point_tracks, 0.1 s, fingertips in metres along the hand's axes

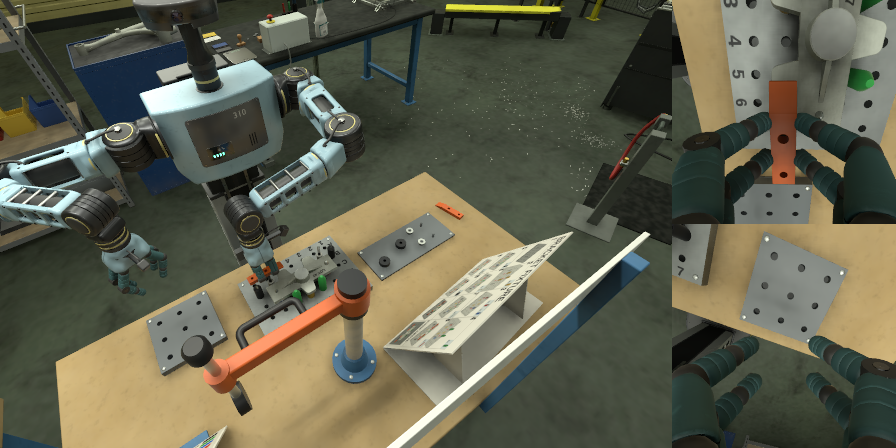R -439 126 788, 5 67 74, -57 63 -53, 40, tips 19 -28 131, 19 28 131, -19 28 131, -19 -28 130. L -190 126 900, 5 66 75, 55 61 -57, 15, tips 19 15 129, 19 -16 131, -19 -16 130, -19 15 130. Base. Camera 862, -5 -67 -74
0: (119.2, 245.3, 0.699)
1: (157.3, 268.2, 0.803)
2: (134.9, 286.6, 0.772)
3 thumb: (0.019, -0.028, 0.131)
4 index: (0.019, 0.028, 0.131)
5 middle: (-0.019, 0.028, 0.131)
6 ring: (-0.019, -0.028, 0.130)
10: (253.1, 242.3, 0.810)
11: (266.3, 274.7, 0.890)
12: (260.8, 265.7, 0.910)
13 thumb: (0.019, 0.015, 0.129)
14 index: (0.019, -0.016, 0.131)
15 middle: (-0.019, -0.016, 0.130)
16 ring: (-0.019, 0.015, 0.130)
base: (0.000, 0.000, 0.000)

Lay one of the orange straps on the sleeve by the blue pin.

0: (119.1, 245.3, 0.699)
1: (157.3, 268.2, 0.803)
2: (134.9, 286.6, 0.772)
3 thumb: (0.019, -0.029, 0.130)
4 index: (0.019, 0.029, 0.131)
5 middle: (-0.019, 0.029, 0.131)
10: (253.1, 242.6, 0.812)
11: (265.2, 273.2, 0.895)
12: (262.0, 268.0, 0.907)
13 thumb: (0.019, -0.011, 0.116)
14 index: (0.019, 0.024, 0.102)
15 middle: (-0.019, 0.024, 0.102)
16 ring: (-0.019, -0.022, 0.104)
